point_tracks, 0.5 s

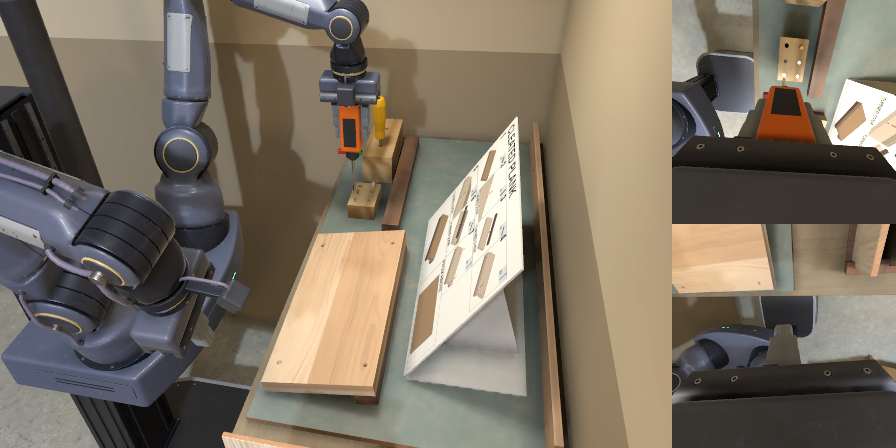R -165 137 715, 12 56 82, -20 82 -53, 0. L 32 -187 1173, 6 79 61, 97 10 -21, 42. Base. Camera 798, -6 -79 -61
0: (166.1, 289.3, 0.616)
1: (203.9, 327.1, 0.720)
2: (198.7, 342.1, 0.709)
10: (348.5, 74.4, 1.100)
11: (366.0, 131.4, 1.167)
12: (336.1, 129.5, 1.180)
base: (0.000, 0.000, 0.000)

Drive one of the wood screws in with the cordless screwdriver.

0: (166.0, 289.4, 0.616)
1: (203.9, 326.7, 0.720)
2: (198.4, 342.6, 0.709)
10: (349.6, 82.2, 1.113)
11: (364.4, 138.0, 1.181)
12: (339.6, 136.4, 1.192)
